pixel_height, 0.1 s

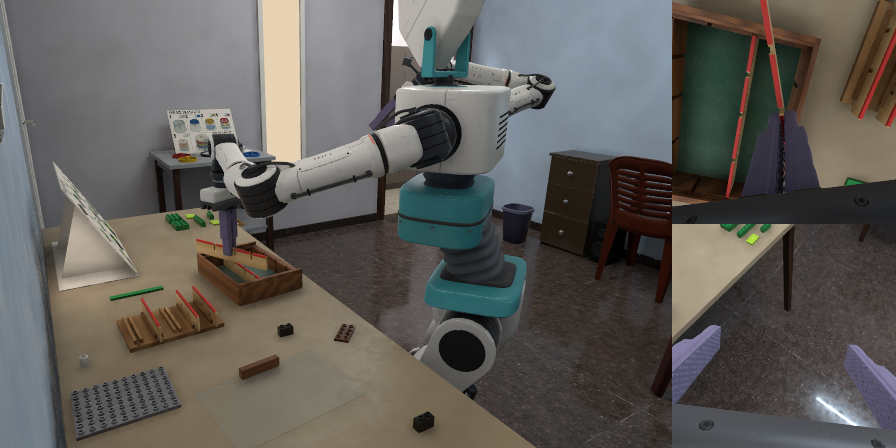R 153 176 1619, -63 73 25, 48 11 87, 128. L -262 437 1150, 0 100 0, -53 0 -85, 3. Base. Camera 553, 0 30 95, 100 -1 0

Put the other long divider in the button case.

R381125377 L242242118501519500497
